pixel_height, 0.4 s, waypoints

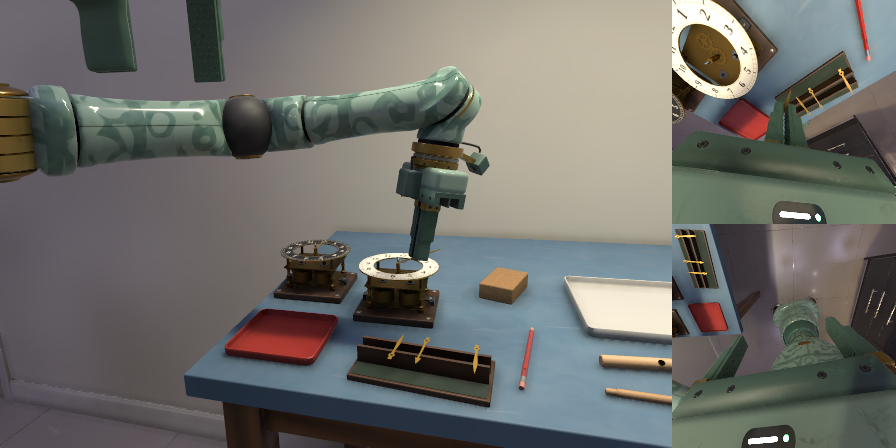R -96 -30 288, 0 100 0, -12 0 -99, 110. L 112 208 637, -17 98 -5, 29 0 -96, 4. Camera 352, -1 25 97, 100 4 0

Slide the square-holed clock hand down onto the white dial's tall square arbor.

R169056382 L410246140500570503501
